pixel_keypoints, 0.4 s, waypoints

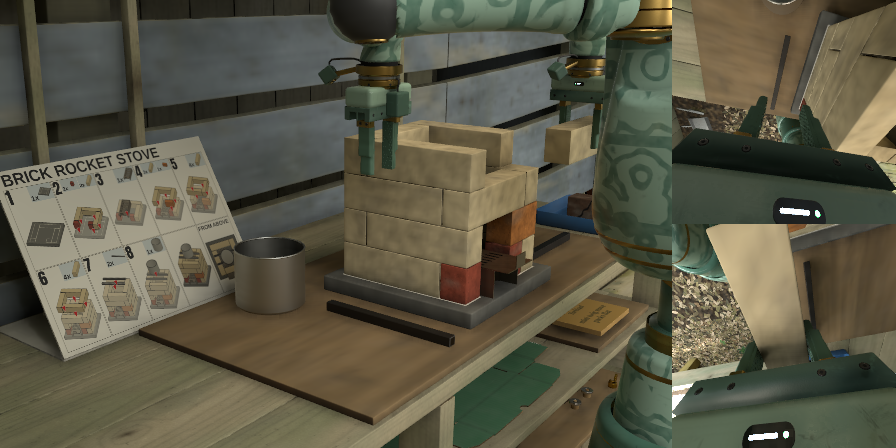R 455 -156 1539, 0 96 27, -78 -17 60, 49. L 65 -93 1271, 0 96 27, 62 -22 75, 46. Base. Camera 528, 0 -96 -27

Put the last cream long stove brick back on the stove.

R723257440735363443703358440 L529416528541520527516534528 B500500500
